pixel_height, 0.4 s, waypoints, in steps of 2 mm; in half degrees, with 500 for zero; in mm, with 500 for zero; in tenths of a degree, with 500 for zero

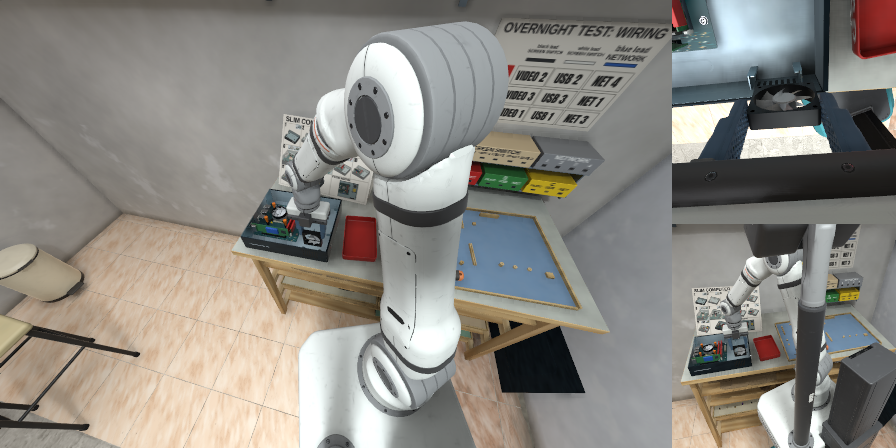R -74 549 430, 1 100 0, 98 -1 -22, 59. Base. Camera 1536, 0 76 64, 100 0 0

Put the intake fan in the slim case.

R308232491500500501490 B500500500
